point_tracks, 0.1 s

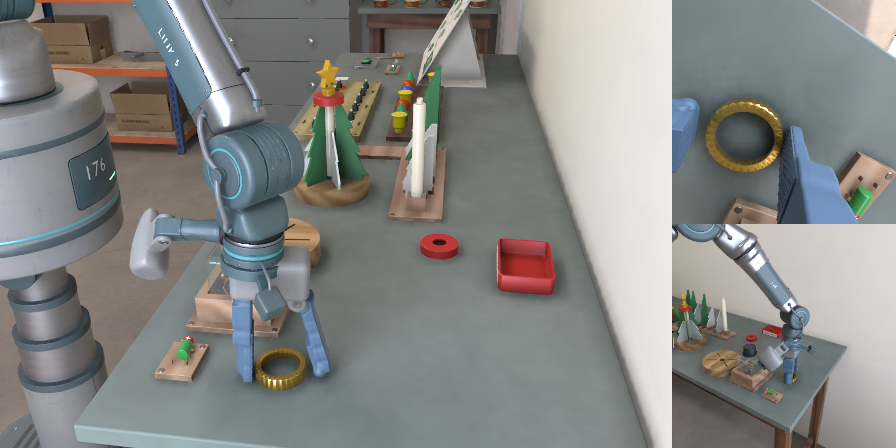R -95 163 761, -6 89 45, -100 -3 -7, 68. Base. Camera 500, -3 -89 -45
0: (252.7, 275.0, 0.707)
1: (291.0, 365.0, 0.764)
2: (213.7, 363.7, 0.758)
base: (0.000, 0.000, 0.000)

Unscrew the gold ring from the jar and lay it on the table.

0: (246.9, 241.8, 0.707)
1: (281.9, 337.6, 0.757)
2: (211.9, 336.1, 0.752)
